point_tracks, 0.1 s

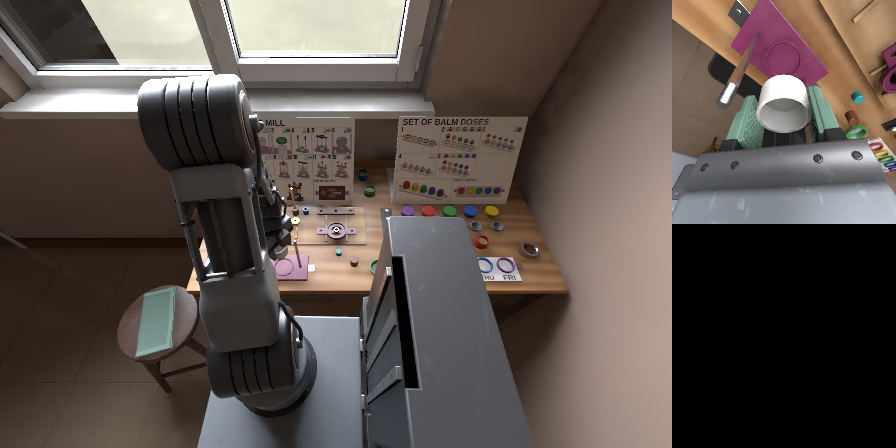R -162 63 794, 0 58 81, 57 -67 48, 51. Base. Head -89 54. Camera 1547, 0 -58 -81
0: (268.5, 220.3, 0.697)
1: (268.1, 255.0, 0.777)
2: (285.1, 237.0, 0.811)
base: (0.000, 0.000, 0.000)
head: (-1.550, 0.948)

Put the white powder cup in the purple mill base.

0: (271.7, 230.9, 0.732)
1: (272.2, 261.6, 0.815)
2: (286.1, 246.6, 0.844)
base: (0.000, 0.000, 0.001)
